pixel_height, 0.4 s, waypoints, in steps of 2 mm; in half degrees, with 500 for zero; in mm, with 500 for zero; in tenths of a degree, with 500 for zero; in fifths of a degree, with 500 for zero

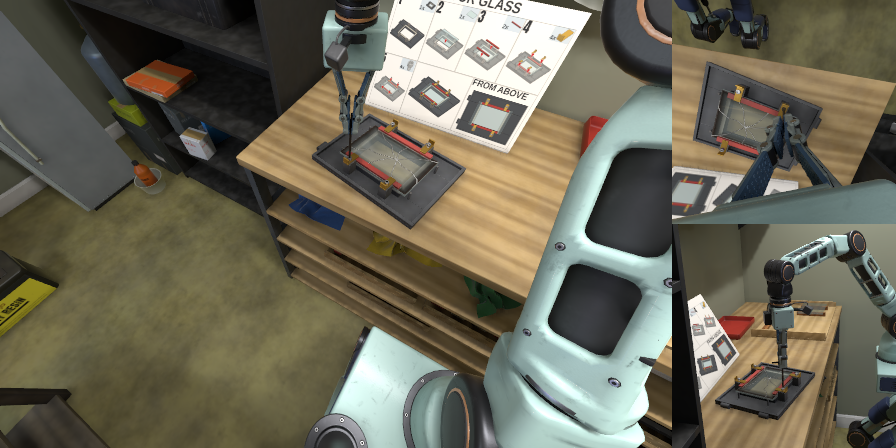R 31 364 469, 0 100 -1, -99 0 11, 4. Base. Head 30 58. Camera 1392, 0 85 53, 100 0 0

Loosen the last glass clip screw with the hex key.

R350121514501601499496 B500500500
